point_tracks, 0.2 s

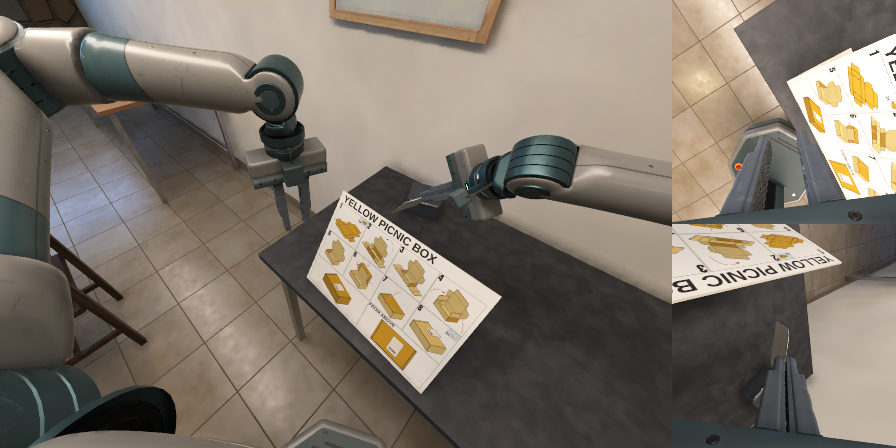R 213 -65 612, -25 5 97, -29 -96 -3, 0. L -83 -7 551, 0 69 72, 92 -29 28, 30. Base. Head 15 46. Camera 706, 0 -69 -72
0: (464.2, 185.4, 0.496)
1: (427.8, 199.2, 0.612)
2: (425.4, 190.8, 0.611)
10: (287.8, 171.6, 0.464)
11: (306.6, 216.2, 0.557)
12: (283.7, 223.0, 0.544)
base: (0.000, 0.000, 0.000)
head: (0.263, 0.803)

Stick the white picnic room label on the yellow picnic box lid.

0: (464.5, 186.0, 0.494)
1: (427.2, 200.1, 0.610)
2: (424.7, 191.7, 0.609)
10: (287.9, 171.6, 0.466)
11: (306.6, 216.0, 0.559)
12: (283.8, 222.8, 0.545)
head: (0.260, 0.803)
